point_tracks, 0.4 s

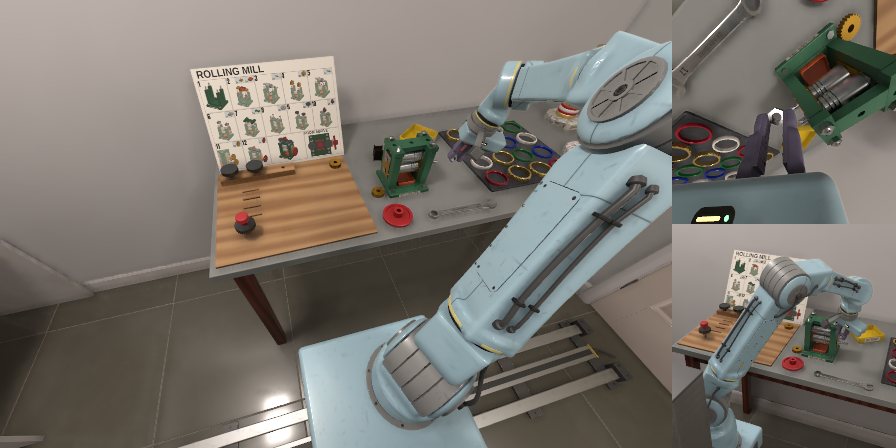R 308 -181 670, -26 47 84, -95 -26 -15, 16. Base. Camera 556, 0 -63 -78
0: (488.0, 115.6, 0.569)
1: (458.9, 155.5, 0.673)
2: (446.8, 151.5, 0.668)
base: (0.000, 0.000, 0.000)

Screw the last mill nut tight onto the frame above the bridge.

0: (478.2, 111.1, 0.545)
1: (449.7, 148.3, 0.655)
2: (444.1, 150.7, 0.648)
